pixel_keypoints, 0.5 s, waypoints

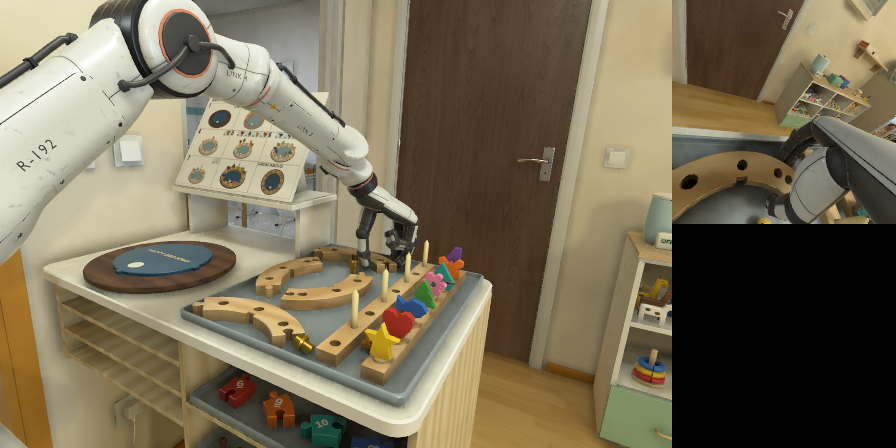R 109 84 916, -6 96 29, 90 -7 42, 56, tips 21 28 177, 34 105 178, 9 106 178, -14 57 94, -30 56 85. Base. Camera 326, 4 -97 -24

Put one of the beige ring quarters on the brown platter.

R549479500535554505555550496t500508500i500492500m500493500r500500500l500500500 B500500500
